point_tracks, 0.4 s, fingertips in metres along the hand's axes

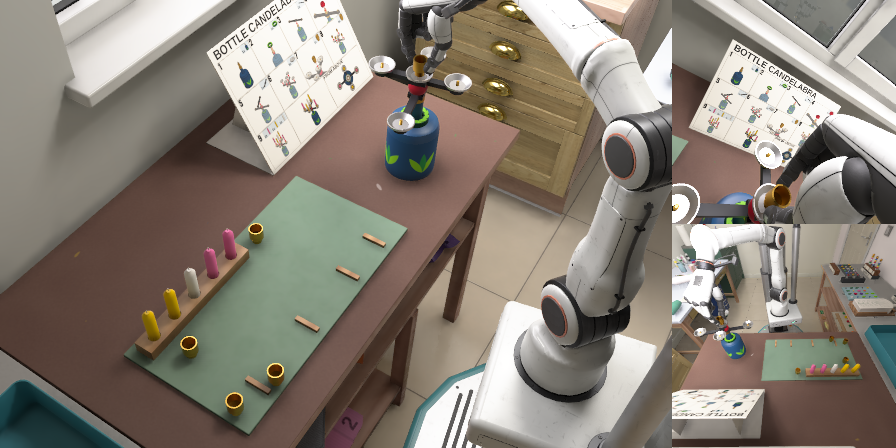R 166 -320 1446, -2 66 75, -68 -55 48, 11, tips 23 44 177, 22 89 178, 9 64 89, -14 61 80, -31 60 72. Camera 1934, 1 -66 -75
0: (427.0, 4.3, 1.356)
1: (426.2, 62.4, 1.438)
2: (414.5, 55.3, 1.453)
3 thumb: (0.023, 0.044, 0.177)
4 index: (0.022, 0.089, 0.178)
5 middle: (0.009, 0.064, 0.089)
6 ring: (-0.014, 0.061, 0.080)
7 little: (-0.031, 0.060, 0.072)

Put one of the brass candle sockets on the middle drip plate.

0: (426.9, 6.5, 1.360)
1: (424.1, 63.0, 1.445)
2: (416.5, 58.4, 1.454)
3 thumb: (0.023, 0.056, 0.174)
4 index: (0.024, 0.078, 0.175)
5 middle: (0.009, 0.063, 0.090)
6 ring: (-0.015, 0.061, 0.080)
